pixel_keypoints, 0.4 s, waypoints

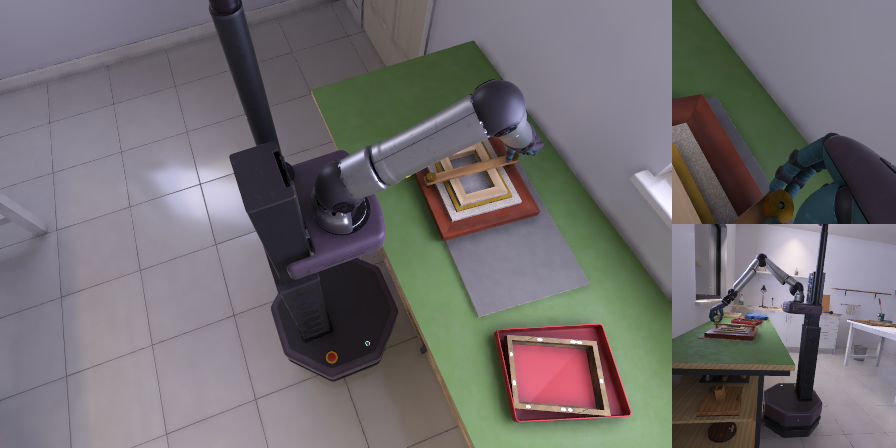R 547 -214 1279, 4 44 90, 74 -62 27, 21, tips 14 27 124, 24 63 126, 7 64 125, -10 42 56, -22 42 51. Base. Camera 1989, -4 -44 -90

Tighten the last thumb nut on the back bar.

R689358501671398504678395498t504516496i498489497m500489496r500500501l500500500 B500500500
